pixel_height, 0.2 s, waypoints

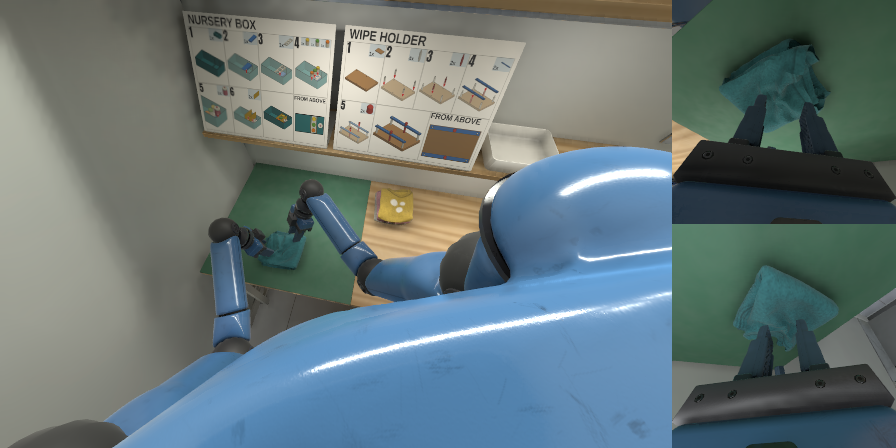R -157 760 383, -36 90 -22, 48 -3 -88, 31. L -258 760 329, 22 96 19, -65 0 76, 43. Base. Camera 856, 0 87 49, 100 0 0

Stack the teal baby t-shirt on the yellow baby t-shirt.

R296235095493516501500 L264246096500510500500 B500500500
